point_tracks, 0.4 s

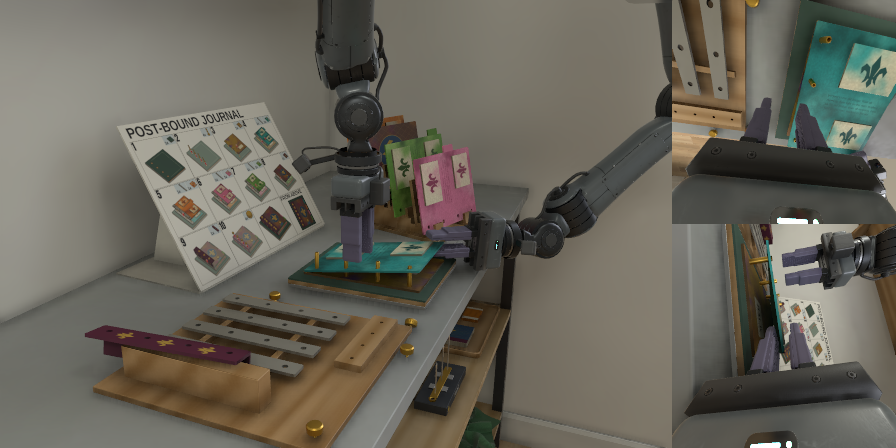R 171 34 1056, -96 4 -26, 4 -95 -32, 19. L 34 39 943, 1 96 29, 41 -27 87, 36. Base. Camera 1220, -1 -96 -29
0: (494.9, 238.9, 1.088)
1: (432.2, 252.7, 1.063)
2: (434.4, 231.7, 1.050)
10: (357.0, 172.5, 0.907)
11: (363.6, 242.7, 0.967)
12: (349.9, 253.8, 0.918)
base: (0.000, 0.000, 0.000)

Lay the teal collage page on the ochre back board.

0: (494.5, 238.3, 1.087)
1: (431.8, 253.1, 1.062)
2: (433.6, 232.2, 1.050)
10: (355.3, 187.5, 0.925)
11: (361.8, 255.3, 0.985)
12: (348.1, 266.9, 0.937)
